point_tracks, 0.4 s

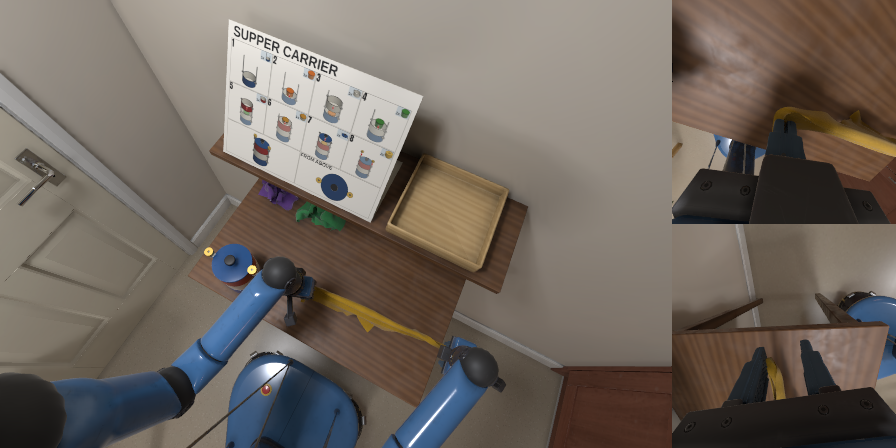R 301 354 883, 5 28 96, -39 89 -24, 40. L -88 198 926, 17 40 90, 97 8 -21, 2. Base. Camera 1037, 2 -40 -92
0: (460.9, 359.5, 0.768)
1: (450.0, 343.1, 0.890)
2: (443.1, 365.1, 0.876)
10: (291.9, 283.2, 0.817)
11: (307.8, 293.5, 0.923)
12: (300.2, 292.5, 0.928)
base: (0.000, 0.000, 0.000)

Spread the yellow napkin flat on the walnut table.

0: (463.8, 360.5, 0.766)
1: (453.2, 344.2, 0.888)
2: (446.2, 366.2, 0.874)
10: (291.1, 282.9, 0.818)
11: (306.0, 292.7, 0.925)
12: (299.2, 292.0, 0.929)
